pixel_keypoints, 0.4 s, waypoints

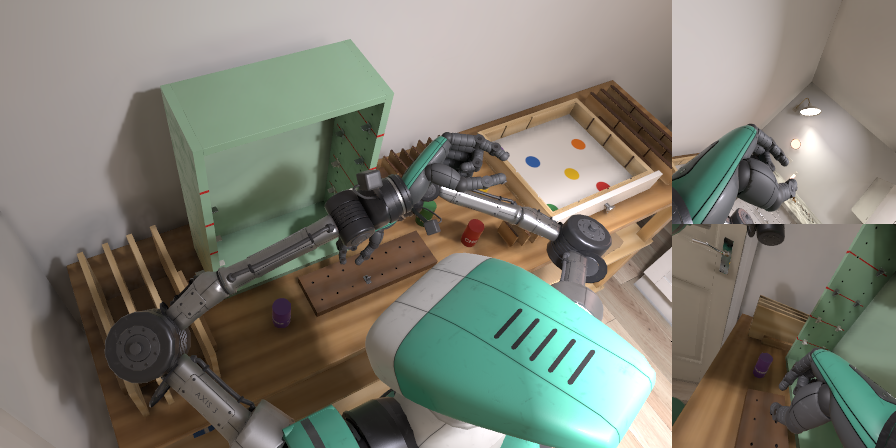R 34 75 1152, -29 76 58, -92 -5 -38, 10, tips 15 30 125, 15 64 126, 6 44 74, -10 40 66, -22 39 59. L 228 -81 761, 98 15 -13, -19 93 -31, 9, tips 15 -30 124, 15 -65 125, 7 -43 74, -10 -40 66, -22 -39 59. Base. Camera 1126, 10 -57 -81

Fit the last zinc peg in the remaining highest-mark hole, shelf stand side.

R543515548540556567525563566t500500500i500500500m500500500r500500500l500500500 L575396500659429499661397501t500500500i500500500m500500500r500500500l500500500 B500500500
